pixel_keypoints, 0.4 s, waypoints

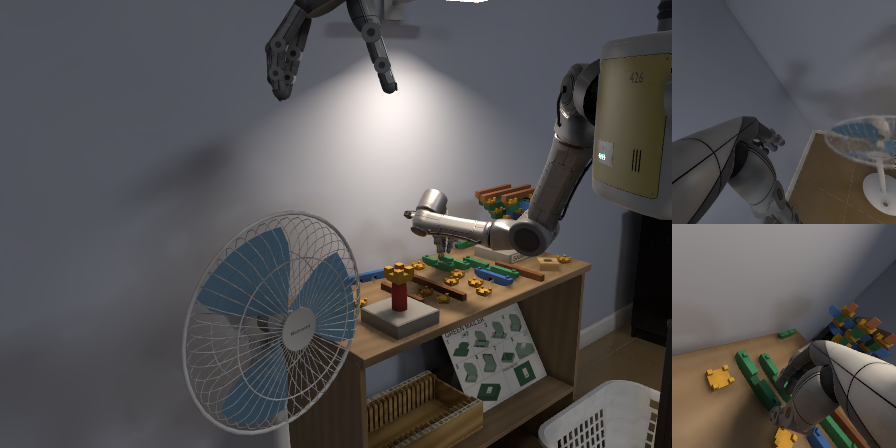R 358 90 1732, 12 93 34, 52 -35 78, 26, tips 15 30 134, 25 72 135, 7 72 135, -11 43 71. L 0 -162 603, 5 97 26, 100 -4 -3, 104, tips 9 10 133, 25 -112 135, 6 -113 135, -11 -113 131. Base. Camera 629, -5 -97 -26

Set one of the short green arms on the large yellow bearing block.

R608498516605551517617543512t500500500i500500500m500500500r500500499 L494132500 B500500500
